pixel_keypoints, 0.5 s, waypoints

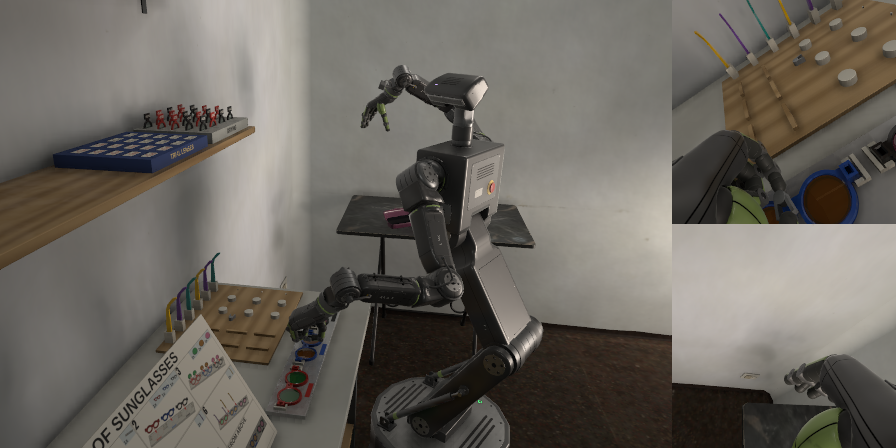R 154 -382 2016, -1 94 34, -77 -23 60, 96, tips 15 -12 123, 21 106 124, 4 106 125, -13 107 122, -28 104 102. L -78 306 1345, 0 89 46, 98 8 -15, 9, tips 17 -28 107, 18 -61 108, 7 -44 69, -10 -41 62, -22 -40 56. Base. Camera 782, 1 -94 -34

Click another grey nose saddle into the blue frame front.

R539307500 L467626504473682505465680504t500499499i500502499m500500500r500500500l500500500 B500500500
